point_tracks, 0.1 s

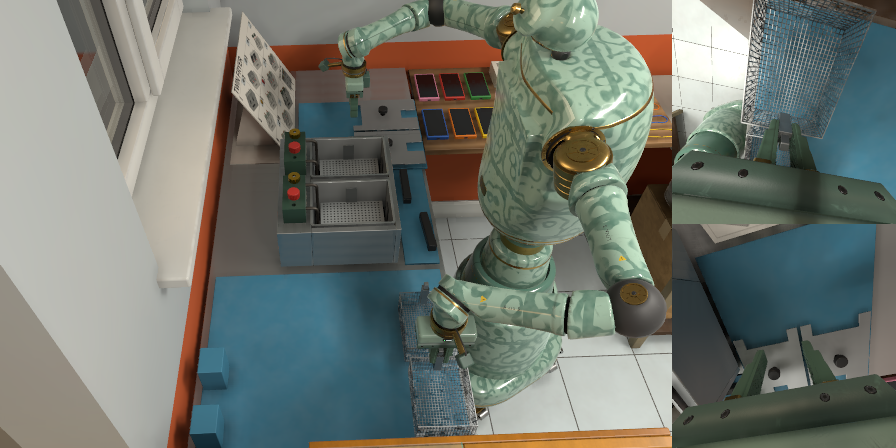R 51 -345 1761, 1 66 75, -4 -75 66, 50. L 212 272 1228, 1 66 75, -100 2 -1, 16. Base. Camera 1226, -1 -66 -75
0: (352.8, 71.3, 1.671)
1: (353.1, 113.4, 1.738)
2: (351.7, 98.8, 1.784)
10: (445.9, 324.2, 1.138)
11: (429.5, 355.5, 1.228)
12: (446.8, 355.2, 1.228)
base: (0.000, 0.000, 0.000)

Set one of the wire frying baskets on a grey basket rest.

0: (352.8, 71.2, 1.672)
1: (353.1, 113.3, 1.738)
2: (351.7, 98.8, 1.785)
10: (443.6, 304.0, 1.131)
11: (431.0, 336.5, 1.222)
12: (440.9, 337.1, 1.221)
